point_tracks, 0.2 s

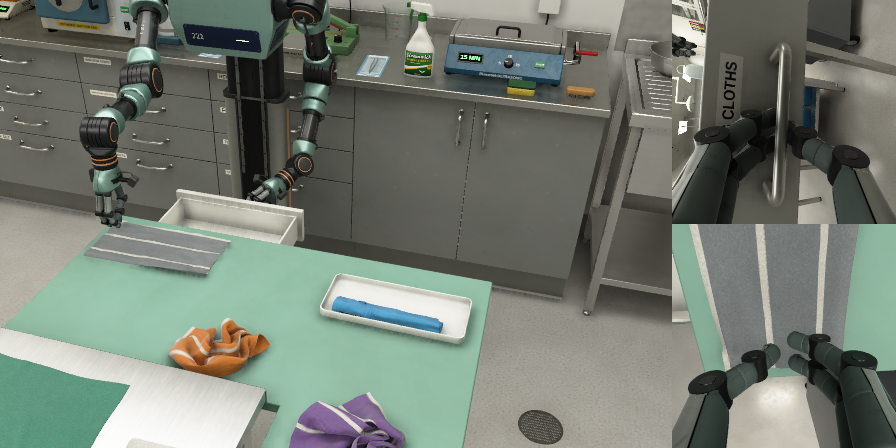R -549 -12 1774, 1 87 50, -26 48 -84, 6, tips 0 -12 145, 12 11 147, -12 11 147. L -262 -29 2103, -64 64 -42, 8 61 79, 0, tips 0 4 144, 12 -9 147, -12 -4 145. Base. Camera 1884, 1 -84 -55
0: (106.6, 174.9, 1.714)
1: (117.5, 215.7, 1.785)
2: (112.1, 220.7, 1.763)
3: (0.000, -0.012, 0.145)
4: (0.012, 0.011, 0.147)
5: (-0.012, 0.011, 0.147)
10: (273.7, 188.1, 2.154)
11: (247.0, 215.4, 2.111)
12: (245.7, 211.2, 2.095)
13: (0.000, 0.004, 0.144)
14: (0.012, -0.009, 0.147)
15: (-0.012, -0.004, 0.145)
base: (0.000, 0.000, 0.000)

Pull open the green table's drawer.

0: (106.5, 174.8, 1.714)
1: (117.4, 215.6, 1.785)
2: (112.0, 220.7, 1.763)
3: (0.000, -0.012, 0.146)
5: (-0.012, 0.012, 0.147)
10: (273.6, 187.7, 2.154)
11: (246.8, 214.9, 2.111)
12: (245.6, 210.7, 2.095)
13: (0.000, 0.009, 0.144)
14: (0.012, -0.014, 0.146)
15: (-0.012, -0.009, 0.145)
